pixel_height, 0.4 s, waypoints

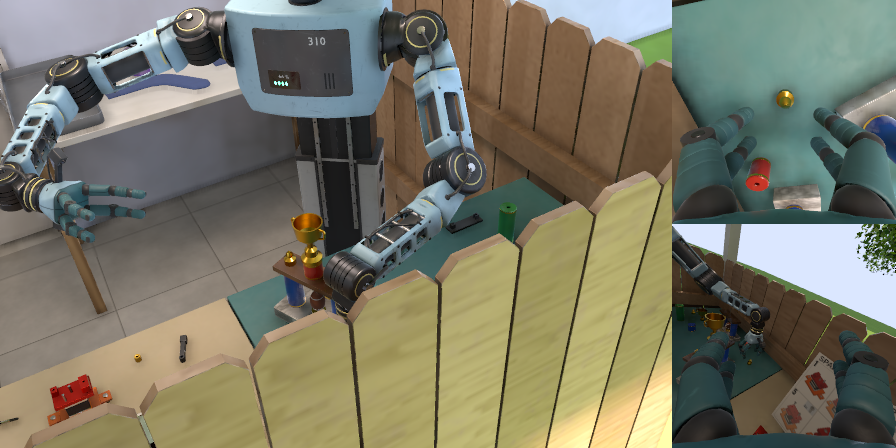R -422 647 875, 93 7 -37, -32 -35 -88, 112, tips 19 -66 131, 19 66 131, -19 66 131, -19 -66 131. L -35 976 808, 0 100 0, -31 0 95, 61, tips 19 38 131, 19 -39 131, -19 -40 131, -19 39 131. Base. Camera 1035, -5 62 78, 100 8 0

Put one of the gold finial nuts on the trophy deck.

R113213388 L355372029499501500464t500481498i500524496m500524496r500476496 B500500500
